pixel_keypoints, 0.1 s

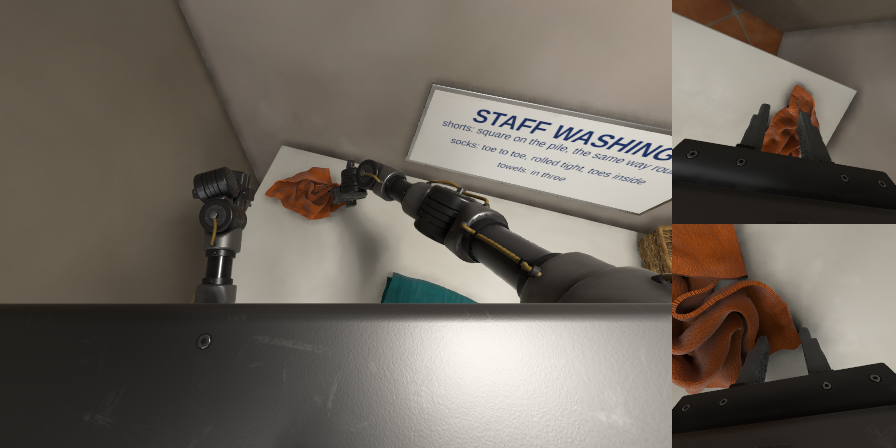R 34 -89 936, -8 13 99, 98 -19 10, 39. L -270 -83 793, 0 2 100, 15 -99 2, 36. Base. Head 0 63. Camera 818, 0 -45 -89

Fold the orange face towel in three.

R514450502 L396450500 E499500
